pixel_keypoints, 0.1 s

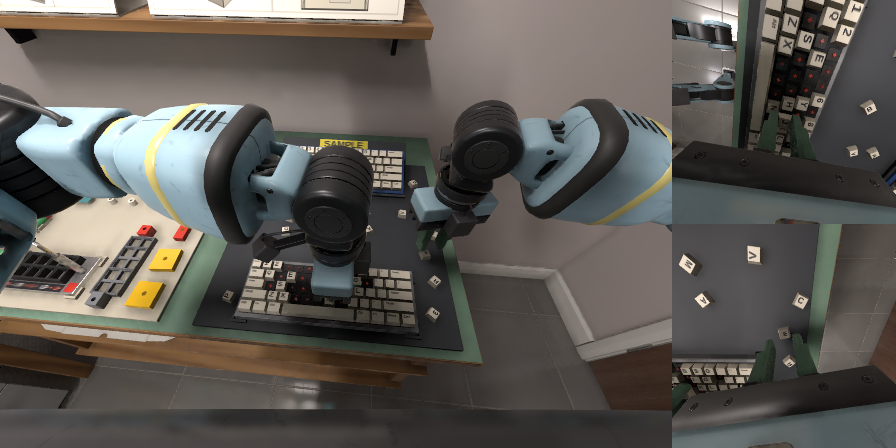R 175 34 451, 0 63 78, 99 -11 9, 25. L 0 101 400, 0 62 79, 8 -78 62, 17. Base. Head 0 51. Camera 429, 0 -62 -78

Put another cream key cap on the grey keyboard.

R614470539580537532602533531 L499531510500577504498605511
